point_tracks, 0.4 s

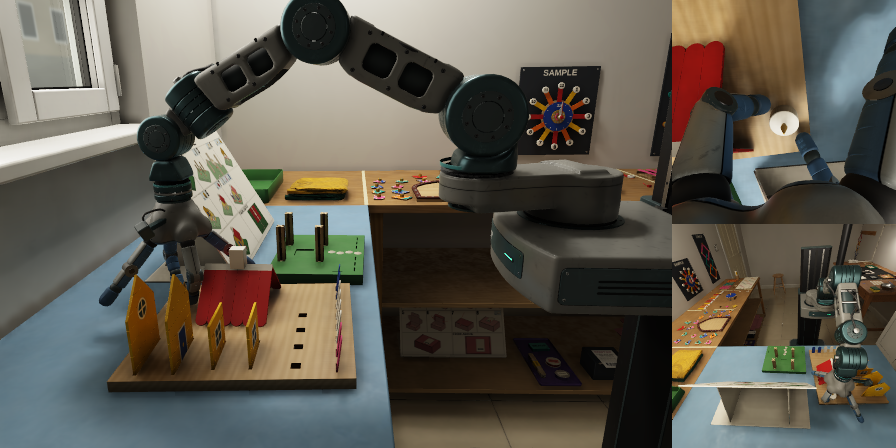R -263 111 834, 2 96 29, -58 -22 78, 49, tips 0 -34 158, 124 0 139, 0 34 158, -124 0 138. Base. Camera 382, -1 -96 -29
0: (175.9, 220.8, 0.800)
1: (190.4, 293.8, 0.807)
2: (177.3, 280.7, 0.861)
3: (0.000, -0.034, 0.158)
4: (0.124, 0.000, 0.139)
5: (0.000, 0.034, 0.158)
6: (-0.124, 0.000, 0.138)
base: (0.000, 0.000, 0.000)

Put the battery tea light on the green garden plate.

0: (175.8, 221.2, 0.800)
1: (189.2, 293.2, 0.811)
2: (177.9, 281.9, 0.857)
3: (0.000, -0.029, 0.158)
4: (0.124, 0.000, 0.138)
5: (0.000, 0.029, 0.158)
